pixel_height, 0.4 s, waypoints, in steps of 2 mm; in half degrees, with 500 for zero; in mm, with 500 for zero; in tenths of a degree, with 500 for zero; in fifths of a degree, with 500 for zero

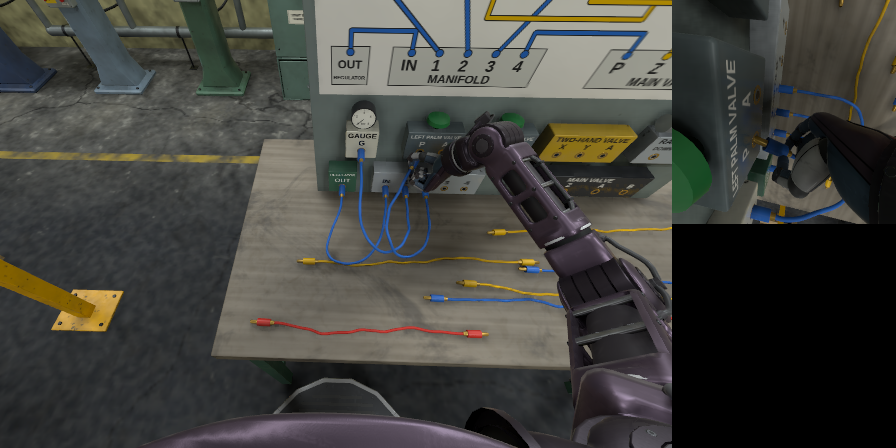R 154 467 469, -75 30 59, 25 95 -17, 0, tips 15 33 89, 15 51 90, 6 38 52, -9 36 47, -19 35 42. Base. Head 2 56. Camera 1447, 0 83 56, 100 0 0

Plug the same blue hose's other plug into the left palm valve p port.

R411162493499501500500t504521486i505479486m500500500r500500500l500500500
